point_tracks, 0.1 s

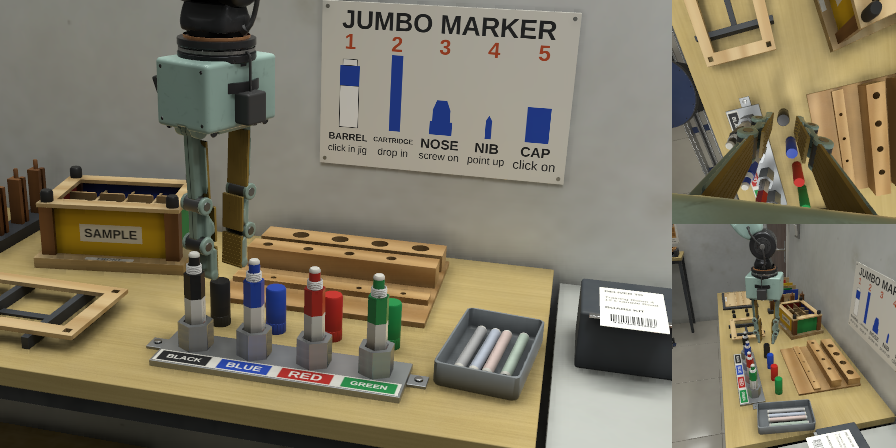R -142 35 1137, -3 94 33, 59 -25 77, 40. Camera 508, 2 -94 -33
0: (217.4, 156.4, 1.098)
1: (201.9, 258.0, 1.114)
2: (235.3, 244.6, 1.160)

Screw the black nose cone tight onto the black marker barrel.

0: (217.5, 161.9, 1.100)
1: (202.1, 263.2, 1.117)
2: (235.4, 249.6, 1.162)
